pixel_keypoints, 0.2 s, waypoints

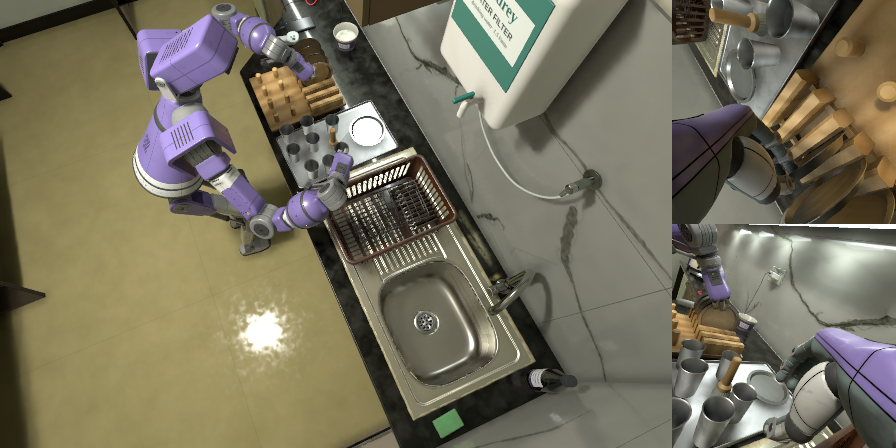R 11 -204 1400, 2 -9 100, 32 -94 -9, 42, tips 15 18 125, 24 75 125, 7 75 125, -10 40 66. L -111 -620 1618, 26 -45 85, -63 -75 -21, 0, tips 14 -39 124, 23 -53 125, 7 -55 125, -10 -43 56. Base. Camera 2293, -2 -35 -94

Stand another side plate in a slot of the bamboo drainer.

R502408500499426500506396500t500500500i500500500m500500500r500500499 L461274501469262500474273502t500501500i500498500m500498500r500500500
